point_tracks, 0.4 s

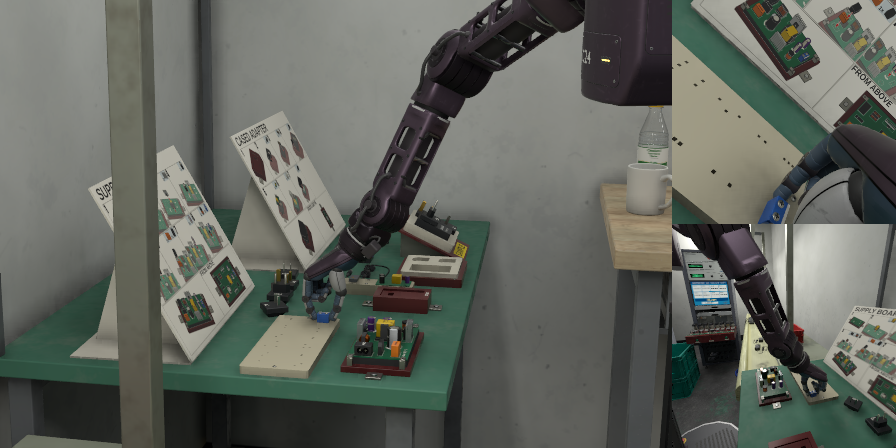R -21 148 1847, -1 97 22, -98 -5 19, 9, tips 12 24 104, 13 54 106, 6 37 62, -8 34 55, -18 33 49. Base. Camera 579, 1 -98 -22
0: (322.5, 242.1, 1.820)
1: (330.8, 313.3, 1.844)
2: (313.5, 312.1, 1.849)
3: (0.012, 0.024, 0.104)
4: (0.013, 0.054, 0.106)
5: (0.006, 0.037, 0.062)
6: (-0.008, 0.034, 0.055)
7: (-0.018, 0.033, 0.049)
base: (0.000, 0.000, 0.000)

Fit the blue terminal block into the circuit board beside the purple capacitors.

0: (322.7, 240.5, 1.819)
1: (328.4, 311.6, 1.844)
2: (316.5, 310.8, 1.848)
3: (0.013, 0.035, 0.101)
4: (0.014, 0.043, 0.102)
5: (0.006, 0.037, 0.059)
6: (-0.008, 0.034, 0.053)
7: (-0.018, 0.033, 0.047)
